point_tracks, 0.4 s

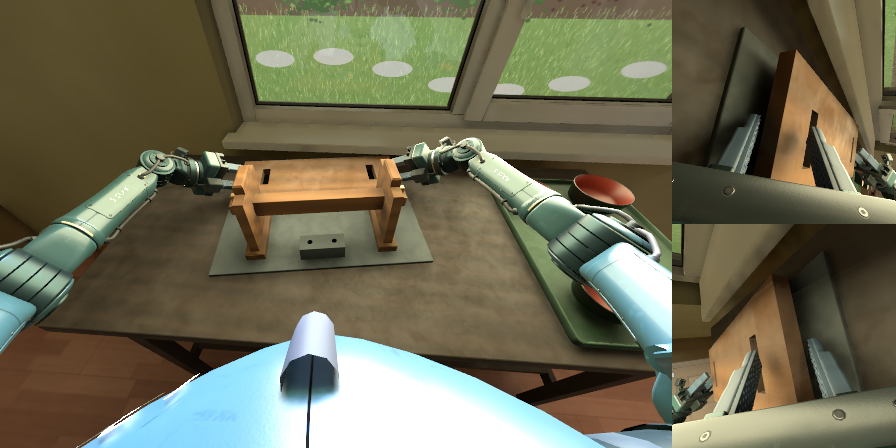R 161 -150 720, -69 2 72, 64 49 59, 49. L -258 -127 698, 61 -5 79, 64 -56 -53, 49. Base. Camera 479, 0 -68 -73
0: (431.5, 162.3, 0.633)
1: (384.8, 163.1, 0.700)
2: (396.9, 177.7, 0.741)
10: (197.3, 172.7, 0.603)
11: (248.0, 169.0, 0.680)
12: (237.1, 185.2, 0.716)
base: (0.000, 0.000, 0.000)

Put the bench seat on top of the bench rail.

0: (430.0, 162.9, 0.636)
1: (383.6, 163.6, 0.703)
2: (395.8, 178.1, 0.743)
10: (199.0, 173.3, 0.606)
11: (249.2, 169.5, 0.683)
12: (238.2, 185.6, 0.719)
